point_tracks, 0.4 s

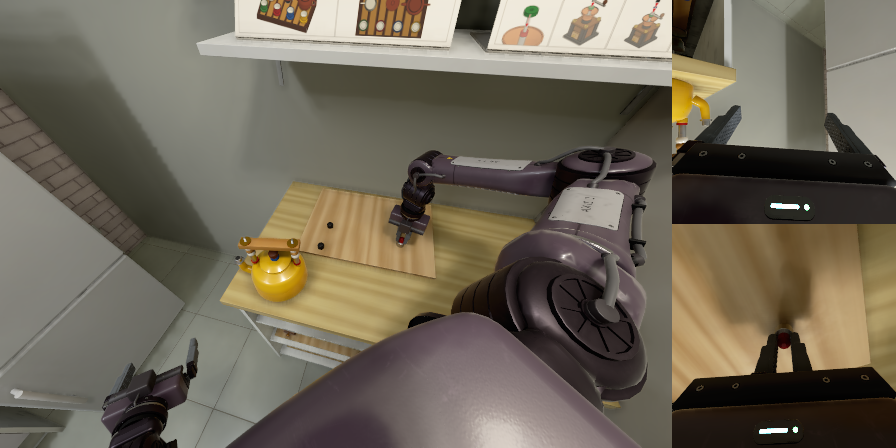R 227 50 769, 0 67 75, 87 37 -33, 16. L -382 294 494, -43 -26 87, -89 26 -36, 110. Base. Head -35 48. Camera 649, 0 -67 -74
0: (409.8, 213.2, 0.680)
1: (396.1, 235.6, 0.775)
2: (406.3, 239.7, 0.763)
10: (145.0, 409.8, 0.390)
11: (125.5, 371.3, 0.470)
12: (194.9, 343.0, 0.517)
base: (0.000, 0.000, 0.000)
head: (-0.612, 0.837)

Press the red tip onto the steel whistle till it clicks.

0: (408.7, 216.8, 0.690)
1: (397.6, 239.4, 0.783)
2: (403.1, 241.7, 0.776)
10: (145.0, 409.8, 0.389)
11: (125.5, 371.3, 0.470)
12: (194.9, 343.0, 0.517)
head: (-0.610, 0.837)
